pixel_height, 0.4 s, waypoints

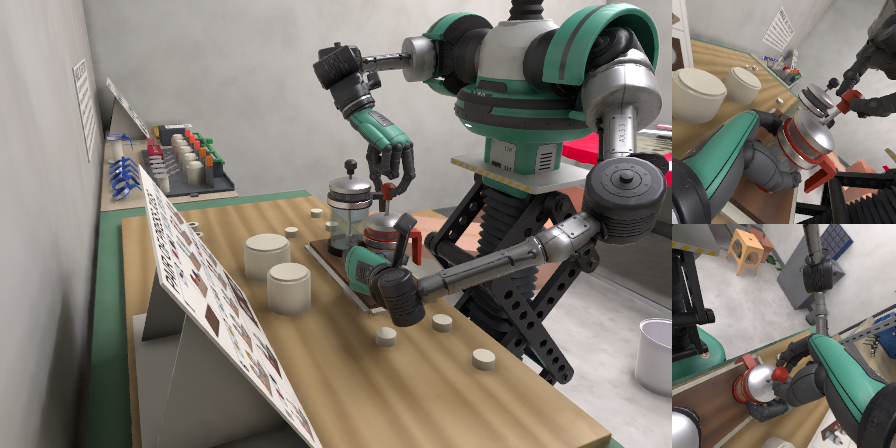R 94 246 825, -1 100 1, 83 2 -55, 19, tips 15 31 124, 24 65 125, 6 64 125, -10 40 65, -21 39 59. L 92 373 817, 44 24 86, 89 0 -46, 63, tips 15 -9 124, 24 -86 125, 6 -87 125, -10 -43 56, -22 -41 51. Base. Camera 466, 0 36 93, 100 -1 0

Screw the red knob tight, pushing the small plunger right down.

R387185222499589500483t502524492i498487496m499487495r500500495l501501496 L382252094500500500485t501493500i500503500m500505499r500501501l501500501 B500500500
